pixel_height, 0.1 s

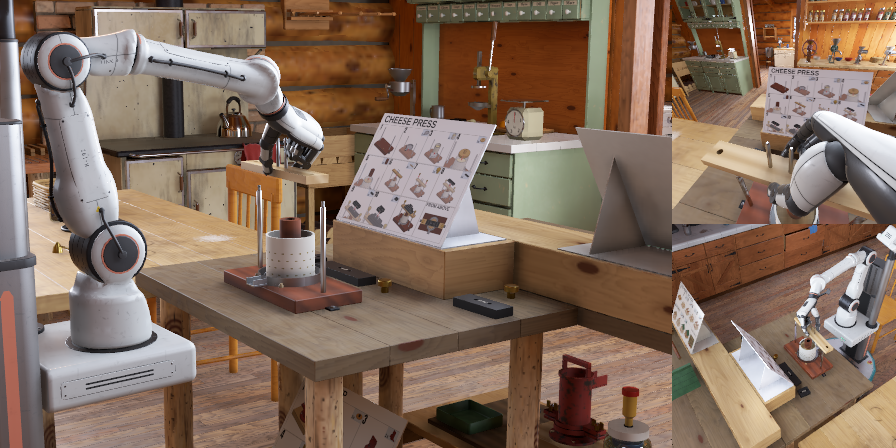R -118 285 2218, -27 83 49, 87 -1 49, 29, tips 21 32 176, 21 100 178, 9 64 89, -15 61 80, -31 59 72. Base. Camera 567, 0 18 98, 100 0 0

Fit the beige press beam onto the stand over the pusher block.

R288173269500495500485t503532491i505468491m500500500r500501500l501500500 B500500500
